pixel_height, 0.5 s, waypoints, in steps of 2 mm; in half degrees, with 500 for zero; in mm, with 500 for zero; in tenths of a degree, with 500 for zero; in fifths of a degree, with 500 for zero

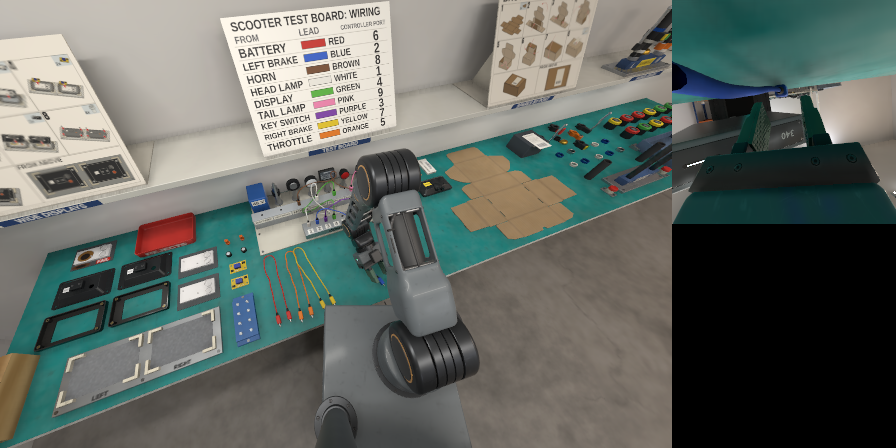R 149 722 294, 45 58 -68, 83 1 56, 40. Base. Head 0 55. Camera 1559, 0 82 57, 100 0 0

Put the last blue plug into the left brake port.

R378276411500501499485 B500500500 E499500
